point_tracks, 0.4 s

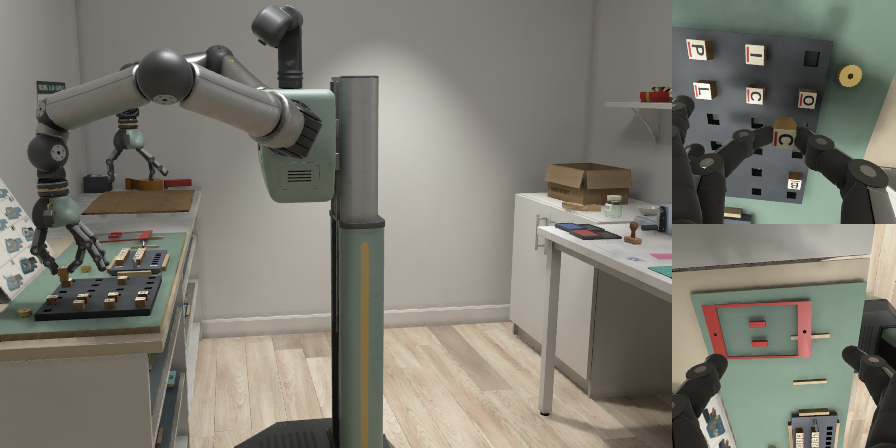R -629 -146 2120, 1 98 19, 99 -4 16, 100, tips 0 -59 145, 23 101 130, 0 58 147, -23 102 129. L -561 87 1417, 5 98 18, -99 8 -15, 13, tips 0 17 144, 23 -80 144, 0 -14 146, -23 -79 145. Base. Camera 454, 0 -98 -19
0: (127.9, 136.4, 2.097)
1: (110.2, 176.1, 2.111)
2: (150.5, 175.0, 2.130)
3: (0.000, -0.059, 0.145)
4: (0.023, 0.101, 0.130)
5: (0.000, 0.058, 0.147)
6: (-0.023, 0.102, 0.129)
10: (54.6, 207.6, 1.395)
11: (53.8, 265.9, 1.415)
12: (70.6, 264.4, 1.420)
13: (0.000, 0.017, 0.144)
14: (0.023, -0.080, 0.144)
15: (0.000, -0.014, 0.146)
16: (-0.023, -0.079, 0.145)
base: (0.000, 0.000, 0.000)

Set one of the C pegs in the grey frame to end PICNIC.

0: (127.8, 136.5, 2.097)
1: (110.1, 176.2, 2.111)
2: (150.4, 175.1, 2.130)
3: (0.000, -0.060, 0.145)
4: (0.023, 0.103, 0.129)
5: (0.000, 0.059, 0.147)
10: (82.5, 200.0, 1.494)
11: (84.8, 254.3, 1.515)
12: (94.2, 253.4, 1.518)
13: (0.000, 0.001, 0.138)
14: (0.023, -0.077, 0.145)
15: (0.000, 0.007, 0.136)
16: (-0.023, -0.078, 0.145)
